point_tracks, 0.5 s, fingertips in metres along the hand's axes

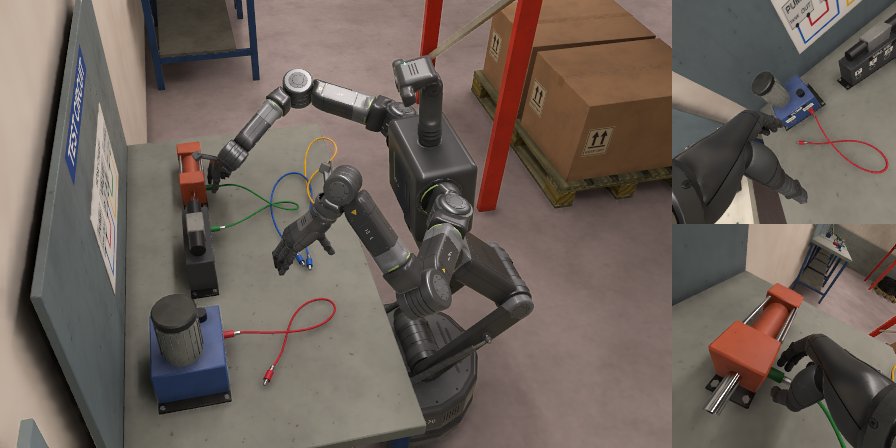R -394 -125 2153, -27 75 60, -24 -66 71, 32, tips 15 23 124, 23 70 125, 6 70 126, -10 41 65, -21 39 59. L -69 74 1513, 11 72 69, 97 -23 9, 96, tips 15 12 123, 21 -106 124, 4 -106 125, -13 -107 122, -28 -104 102. Base. Camera 2264, 1 -74 -67
0: (218.6, 153.8, 2.081)
1: (213.2, 189.2, 2.134)
2: (211.4, 179.3, 2.171)
3 thumb: (0.015, 0.023, 0.124)
4 index: (0.023, 0.070, 0.125)
5 middle: (0.006, 0.070, 0.126)
6 ring: (-0.010, 0.041, 0.065)
7 little: (-0.021, 0.039, 0.059)
10: (296.7, 217.4, 1.430)
11: (329.4, 249.8, 1.518)
12: (279.5, 261.9, 1.507)
13 thumb: (0.015, 0.012, 0.123)
14 index: (0.021, -0.106, 0.124)
15 middle: (0.004, -0.106, 0.125)
16 ring: (-0.013, -0.107, 0.122)
17 little: (-0.028, -0.104, 0.102)
base: (0.000, 0.000, 0.000)

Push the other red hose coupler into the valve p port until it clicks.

0: (225.3, 139.0, 2.061)
1: (220.5, 175.9, 2.109)
2: (218.4, 166.9, 2.148)
5 middle: (0.005, 0.070, 0.126)
6 ring: (-0.010, 0.041, 0.066)
10: (296.9, 217.4, 1.430)
11: (329.5, 249.8, 1.518)
12: (279.6, 262.0, 1.507)
